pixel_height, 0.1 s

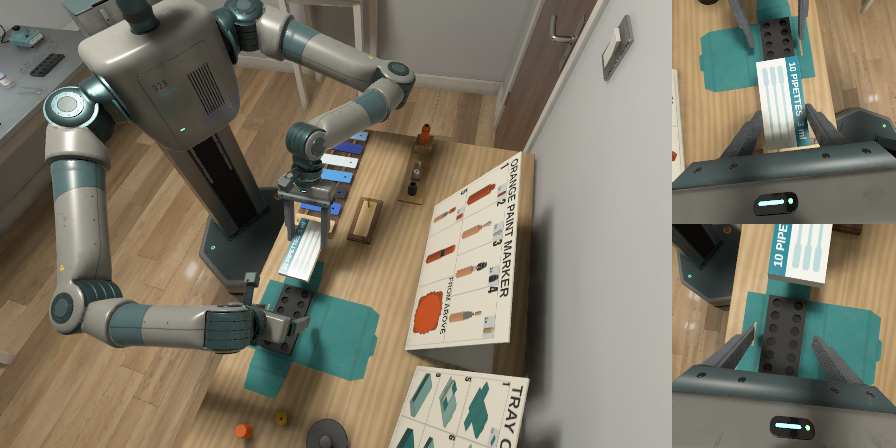R -213 817 259, 12 92 37, 95 0 -31, 108. L -152 764 438, -14 91 -40, -95 -1 31, 78. Base. Camera 867, -9 84 53, 99 10 0

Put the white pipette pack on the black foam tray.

R273333060485500504500 L298261096499500500496 B500500500
